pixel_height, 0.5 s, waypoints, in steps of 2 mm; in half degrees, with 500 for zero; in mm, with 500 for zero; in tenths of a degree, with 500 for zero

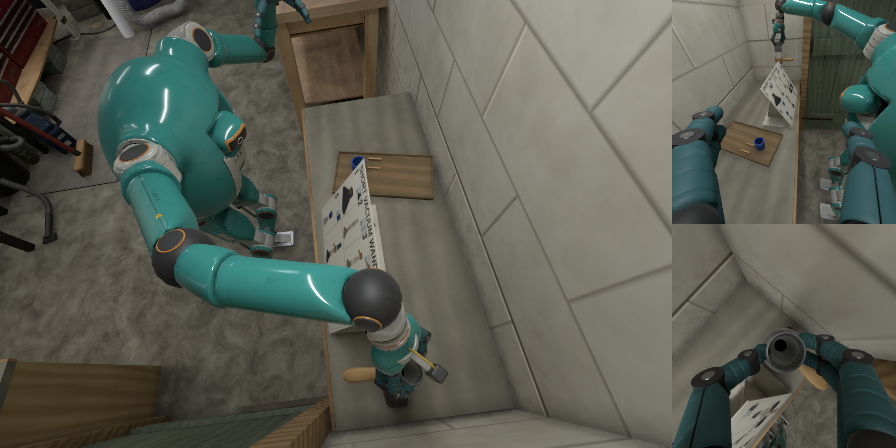R 79 579 3, 28 90 -33, -65 -7 -76, 31, tips 0 -24 144, 12 23 147, -12 25 146. L -197 501 889, 25 32 -91, -97 11 -22, 126, tips 0 75 145, 12 -74 147, -12 -74 147. Base. Camera 1697, -8 89 44, 100 8 0

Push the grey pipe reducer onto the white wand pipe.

R408369546500500500485t500529488i500470486m500474490 L281023598500500500500 B500500500
